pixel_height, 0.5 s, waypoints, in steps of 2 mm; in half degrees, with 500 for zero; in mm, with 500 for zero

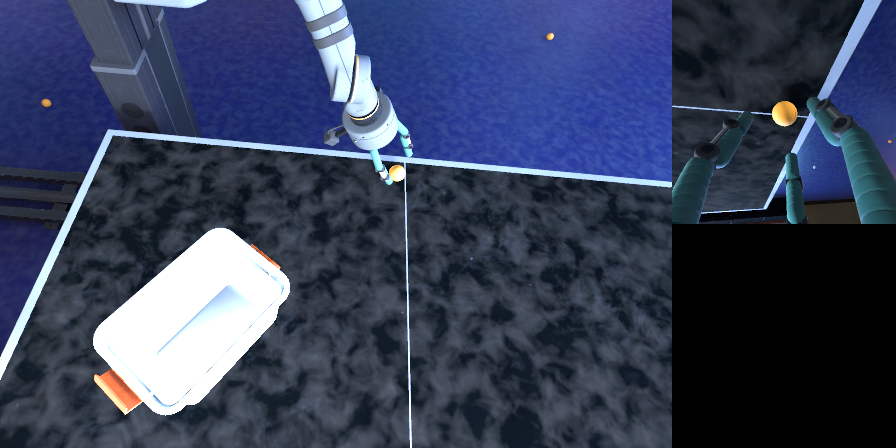R 172 746 617, 40 90 15, -72 21 66, 77. Camera 1582, 5 86 51, 100 -6 0

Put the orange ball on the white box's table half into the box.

R396171393501501500473
